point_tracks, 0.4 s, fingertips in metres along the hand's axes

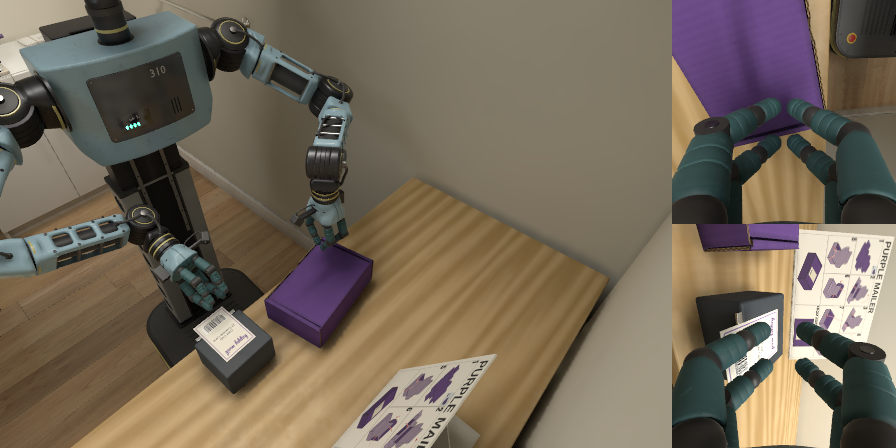R -254 151 885, 73 67 -9, 33 -47 -82, 20, tips 19 -18 131, 19 18 131, -19 18 131, -19 -18 131. L -22 35 998, 0 71 70, -65 -53 54, 4, tips 18 10 131, 19 -10 131, -19 -10 131, -19 11 131. Base. Camera 865, 0 -71 -70
0: (173.2, 256.0, 0.895)
1: (212.5, 298.2, 0.901)
2: (214.4, 291.9, 0.868)
3 thumb: (0.019, -0.018, 0.131)
4 index: (0.019, 0.018, 0.131)
5 middle: (-0.019, 0.018, 0.131)
6 ring: (-0.019, -0.018, 0.131)
10: (324.5, 199.9, 0.914)
11: (322.3, 235.3, 1.005)
12: (328.8, 240.9, 0.992)
13 thumb: (0.018, 0.010, 0.131)
14 index: (0.019, -0.010, 0.131)
15 middle: (-0.019, -0.010, 0.131)
16 ring: (-0.019, 0.011, 0.131)
base: (0.000, 0.000, 0.000)

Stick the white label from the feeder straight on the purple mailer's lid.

0: (173.7, 256.3, 0.895)
1: (213.0, 298.6, 0.901)
2: (215.0, 292.3, 0.868)
3 thumb: (0.019, -0.019, 0.131)
10: (324.9, 200.2, 0.914)
11: (322.5, 235.4, 1.005)
12: (329.2, 241.2, 0.992)
14 index: (0.019, -0.011, 0.131)
base: (-0.028, 0.003, -0.096)
